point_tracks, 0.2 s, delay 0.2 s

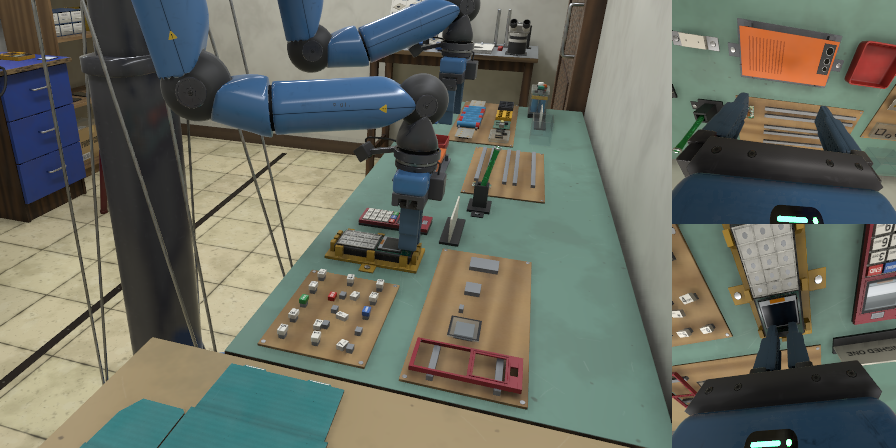R 118 24 914, -3 91 42, 31 -39 87, 15. L 252 -245 1257, -2 91 42, 36 -39 85, 94. Base. Camera 440, 2 -91 -42
0: (414.8, 167.3, 0.864)
1: (406.2, 242.8, 0.899)
2: (410.5, 233.8, 0.929)
10: (455.1, 56.1, 1.207)
11: (453.8, 106.6, 1.306)
12: (444.3, 118.1, 1.209)
base: (0.000, 0.000, 0.000)

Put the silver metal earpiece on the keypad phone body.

0: (414.2, 167.5, 0.864)
1: (405.3, 245.0, 0.893)
2: (411.4, 232.0, 0.936)
10: (455.0, 55.9, 1.207)
11: (453.8, 106.4, 1.306)
12: (444.2, 117.9, 1.209)
